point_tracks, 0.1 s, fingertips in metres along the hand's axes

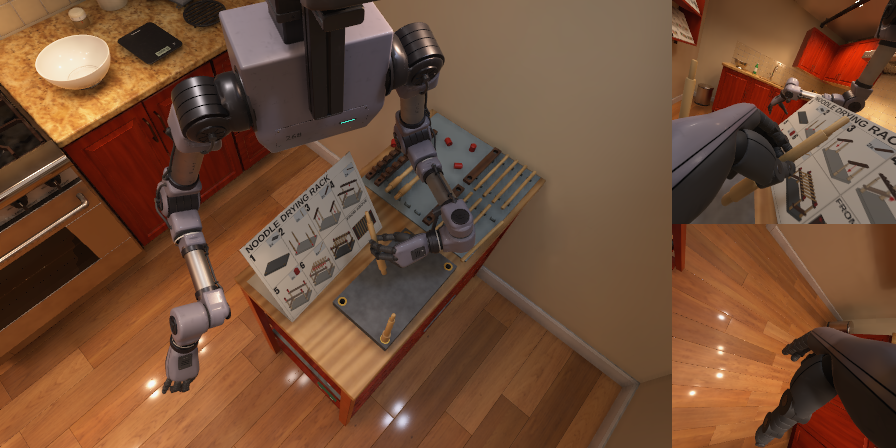R -414 365 1127, -58 23 78, 25 96 -10, 96, tips 15 -12 123, 26 105 124, 5 106 125, -16 106 122, -40 102 103. L 112 47 1169, -77 -18 61, 58 -60 56, 10, tips 15 -35 124, 22 -60 125, 5 -60 125, -12 -43 56, -28 -40 51. Base. Camera 1204, 0 -51 -86
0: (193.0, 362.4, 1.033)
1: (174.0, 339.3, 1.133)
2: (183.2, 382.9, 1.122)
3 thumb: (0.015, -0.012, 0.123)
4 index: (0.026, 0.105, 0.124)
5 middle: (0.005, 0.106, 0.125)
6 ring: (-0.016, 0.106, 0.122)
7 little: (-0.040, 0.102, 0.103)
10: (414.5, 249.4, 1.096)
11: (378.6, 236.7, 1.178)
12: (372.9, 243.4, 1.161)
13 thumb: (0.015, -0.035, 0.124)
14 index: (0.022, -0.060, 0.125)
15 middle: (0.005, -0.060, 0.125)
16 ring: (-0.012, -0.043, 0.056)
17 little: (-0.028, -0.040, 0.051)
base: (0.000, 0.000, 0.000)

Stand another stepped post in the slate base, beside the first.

0: (192.9, 362.3, 1.033)
1: (173.9, 339.2, 1.133)
2: (183.2, 382.8, 1.122)
10: (409.3, 262.2, 1.089)
11: (369.7, 247.7, 1.153)
12: (366.3, 252.9, 1.142)
13 thumb: (0.018, -0.062, 0.112)
14 index: (0.021, -0.045, 0.119)
15 middle: (0.005, -0.048, 0.119)
17 little: (-0.027, -0.039, 0.051)
